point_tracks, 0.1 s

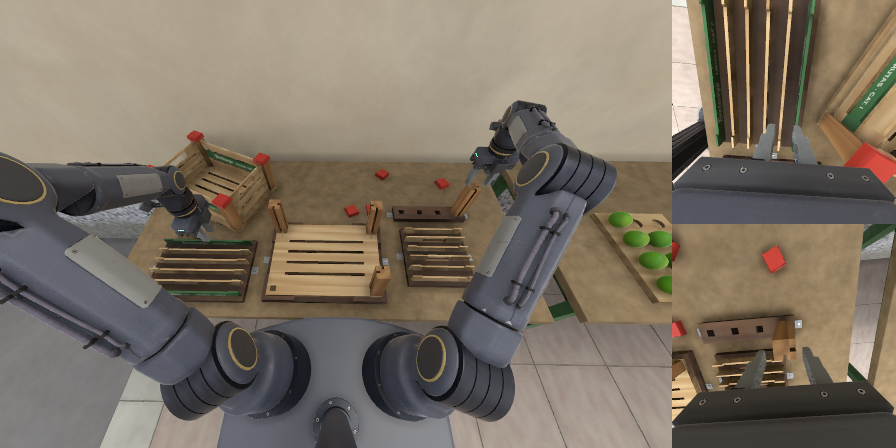R 462 -138 768, 0 56 83, 100 1 -1, 52. L -392 29 720, 0 56 83, 2 -83 56, 24. Base. Camera 746, 0 -56 -83
0: (498.2, 150.5, 0.669)
1: (466.0, 180.4, 0.769)
2: (488.1, 180.7, 0.768)
10: (185.6, 208.6, 0.620)
11: (208.5, 226.5, 0.732)
12: (203.9, 238.8, 0.707)
base: (0.000, 0.000, 0.000)

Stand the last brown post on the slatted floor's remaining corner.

0: (492.3, 159.4, 0.695)
1: (461.9, 187.1, 0.795)
2: (483.3, 187.4, 0.795)
10: (185.7, 208.5, 0.620)
11: (208.6, 226.4, 0.732)
12: (203.9, 238.8, 0.708)
